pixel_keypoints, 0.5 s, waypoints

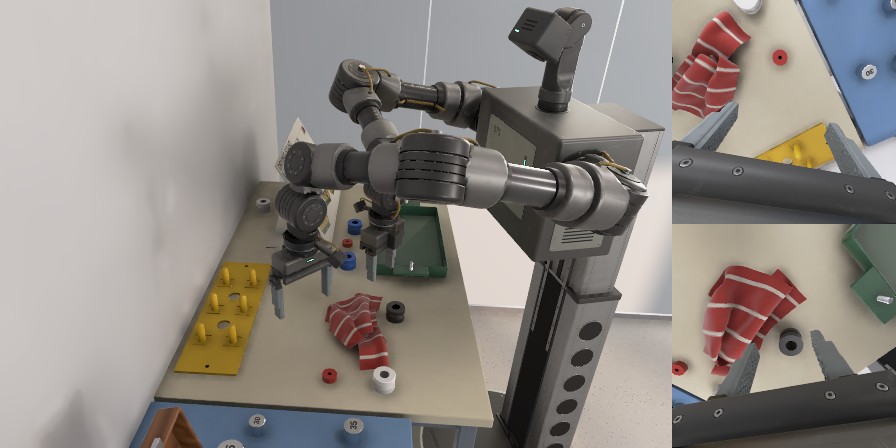R 106 106 1261, 0 87 50, 65 -38 66, 62. L -64 150 1051, 0 87 50, -77 31 -55, 104. Base. Camera 838, 0 -87 -49

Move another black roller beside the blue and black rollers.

R545500502532576502552554502 L464534503440629502490593502 B459498563
